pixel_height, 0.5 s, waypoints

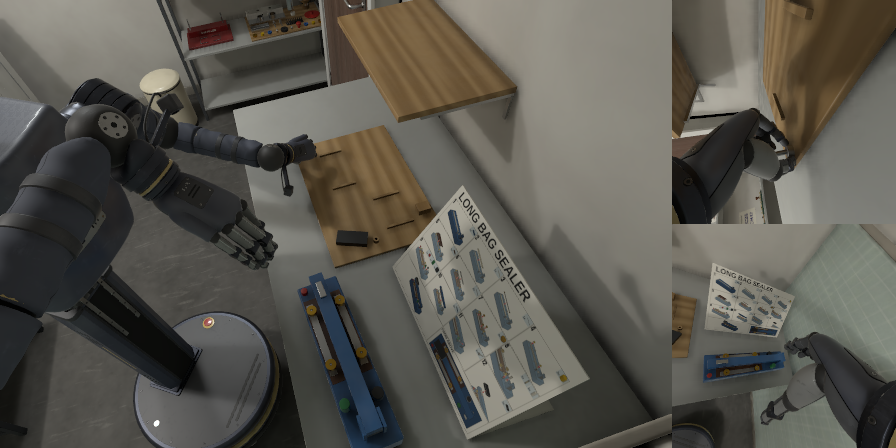R -192 493 347, 0 100 0, 95 0 -30, 96, tips 15 -12 123, 21 106 124, 4 106 125, -13 107 122, -28 104 102. L -182 909 956, -24 70 67, -94 1 -34, 9, tips 15 -30 124, 15 -63 126, 6 -44 75, -10 -41 66, -21 -39 59. Camera 931, -6 80 60, 100 8 0

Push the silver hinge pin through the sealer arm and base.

R234238439 L301155022500500500491t501484495i503518494m500500498r500500497l501500498
